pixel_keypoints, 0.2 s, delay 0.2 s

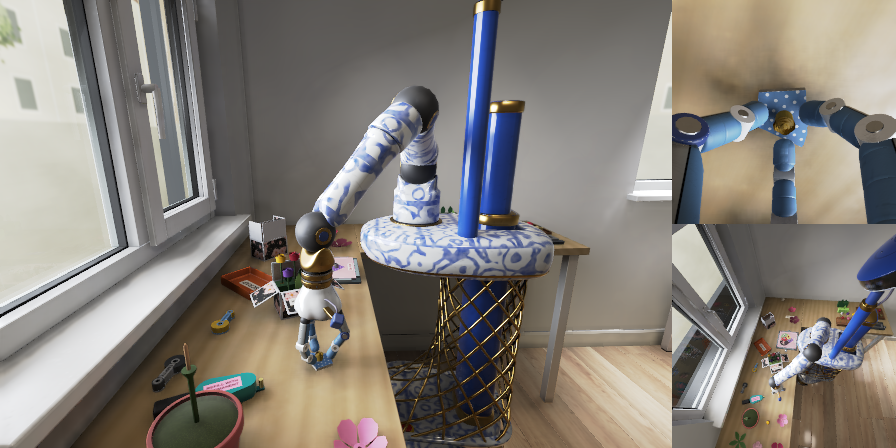R -34 257 677, 1 97 25, -100 -1 8, 28, tips 0 -22 147, 19 11 147, -19 11 147. Base. Camera 445, -2 -97 -26

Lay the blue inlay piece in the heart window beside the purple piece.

R481610502493691502473690501t500503500i497499500m503498500
